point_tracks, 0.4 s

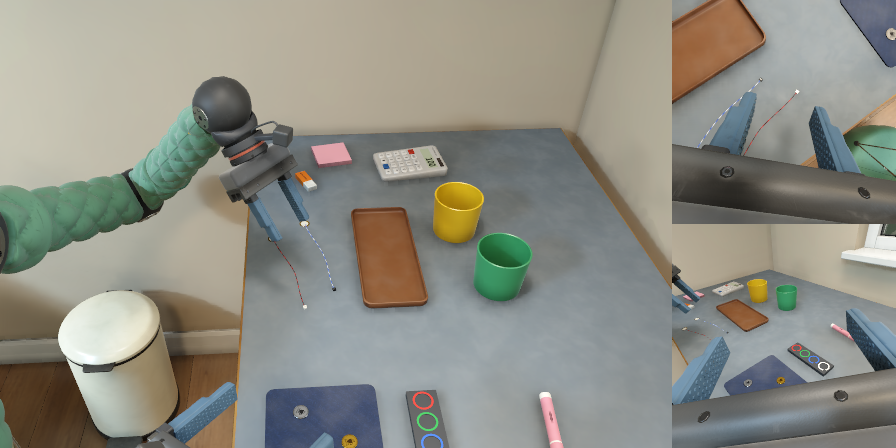R -61 183 564, 60 -40 69, 80 23 -56, 110. L -77 -1 978, 46 85 26, -67 52 -53, 51. Camera 759, 1 -77 -63
0: (165.7, 516.9, 0.481)
1: (220.2, 394.5, 0.600)
2: (324.5, 452.4, 0.527)
10: (249.8, 156.5, 0.946)
11: (270.7, 234.4, 0.959)
12: (302.3, 211.2, 0.997)

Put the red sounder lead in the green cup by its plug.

0: (165.7, 518.1, 0.480)
1: (220.3, 395.4, 0.600)
2: (324.6, 453.5, 0.527)
10: (270.3, 197.0, 0.959)
11: (274.1, 273.7, 0.985)
12: (308.6, 254.2, 1.021)
